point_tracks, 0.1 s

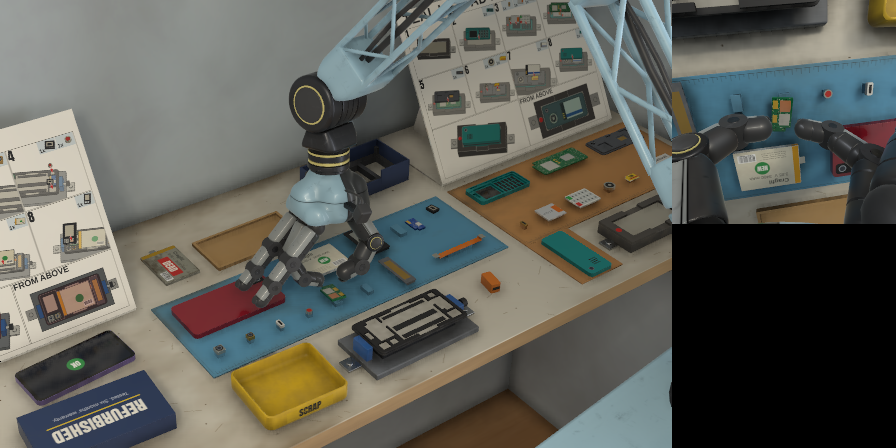R -8 83 1649, 1 92 38, -89 18 -42, 22, tips 0 -24 158, 30 125 157, 0 21 160, -30 125 157. Camera 1872, 1 -83 -56
0: (328.4, 203.5, 1.603)
1: (341.9, 276.5, 1.658)
2: (316.6, 282.4, 1.640)
3: (0.000, -0.024, 0.158)
4: (0.030, 0.125, 0.157)
5: (0.000, 0.021, 0.160)
6: (-0.030, 0.125, 0.157)

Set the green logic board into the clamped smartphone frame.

0: (328.7, 205.7, 1.604)
1: (342.1, 278.6, 1.659)
2: (316.9, 284.4, 1.641)
